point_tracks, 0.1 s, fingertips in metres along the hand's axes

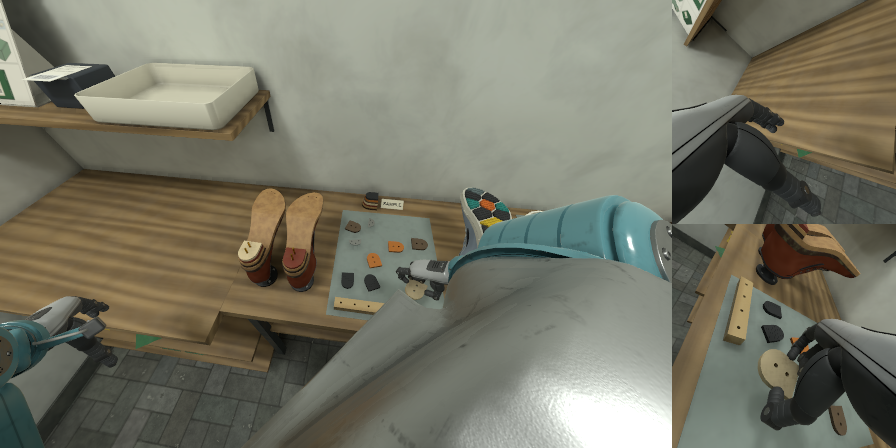R 214 173 601, 0 65 76, -81 -44 38, 27, tips 16 19 107, 17 77 107, 6 45 63. L -426 200 411, 0 65 76, 67 56 -48, 96, tips 15 12 123, 21 -106 124, 4 -106 125. Base. Head -42 49. Camera 628, 0 -65 -76
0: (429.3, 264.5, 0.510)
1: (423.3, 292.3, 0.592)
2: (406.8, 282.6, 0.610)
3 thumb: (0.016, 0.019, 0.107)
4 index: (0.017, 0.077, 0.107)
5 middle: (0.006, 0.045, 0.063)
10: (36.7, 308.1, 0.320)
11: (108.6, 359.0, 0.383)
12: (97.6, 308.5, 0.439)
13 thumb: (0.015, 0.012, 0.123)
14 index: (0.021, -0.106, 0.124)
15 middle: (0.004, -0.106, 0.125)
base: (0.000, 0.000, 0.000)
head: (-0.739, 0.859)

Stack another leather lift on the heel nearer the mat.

0: (409.2, 250.1, 0.499)
1: (403.3, 278.1, 0.586)
2: (391.5, 273.9, 0.594)
3 thumb: (0.017, 0.029, 0.104)
4 index: (0.018, 0.067, 0.104)
10: (36.8, 307.8, 0.320)
11: (108.7, 358.7, 0.383)
12: (97.6, 308.2, 0.439)
head: (-0.737, 0.859)
